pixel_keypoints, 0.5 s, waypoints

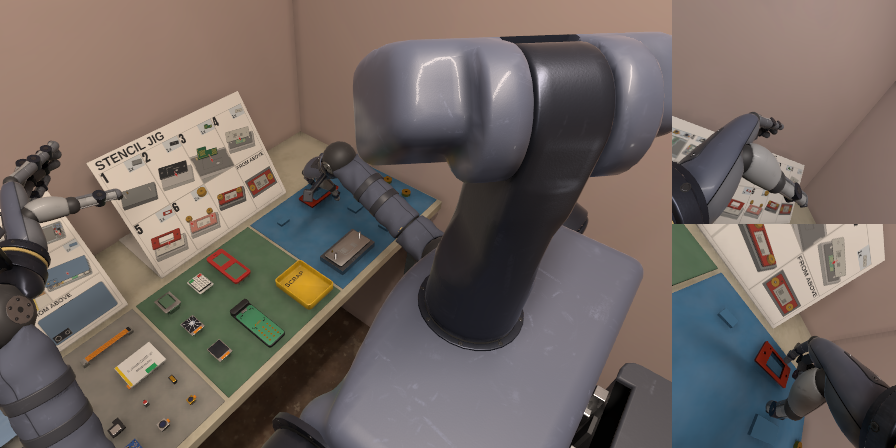R -30 -89 1171, 26 45 85, -75 -46 47, 44, tips 15 7 125, 14 88 126, 6 44 74, -10 40 66, -22 39 59. L -354 -71 619, 49 -55 68, 82 55 -15, 96, tips 15 12 123, 21 -106 124, 4 -106 125, -13 -107 122, -28 -104 102. Base. Camera 824, 0 -71 -70

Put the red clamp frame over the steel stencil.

R464398531491438530472422532t500500500i500500500m500500500r500500499l500500499 L160491501277456500216390500 B500500500
